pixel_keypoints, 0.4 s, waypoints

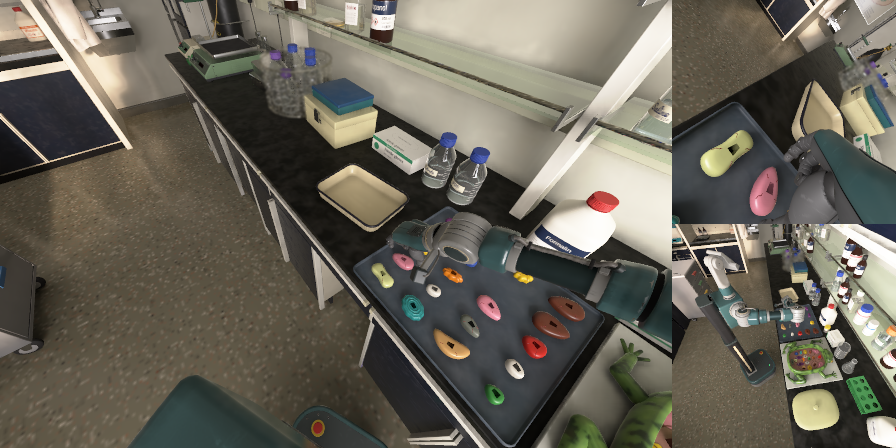R 178 79 664, 15 53 83, -67 -56 48, 50, tips 15 2 125, 16 91 125, 6 43 75, -10 40 66, -21 39 60. Base. Head 27 49. Camera 602, 0 -65 -76

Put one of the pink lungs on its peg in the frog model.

R570517518575560520557539513t500500500i500499500m500500500r500500500l500499499 B500500500
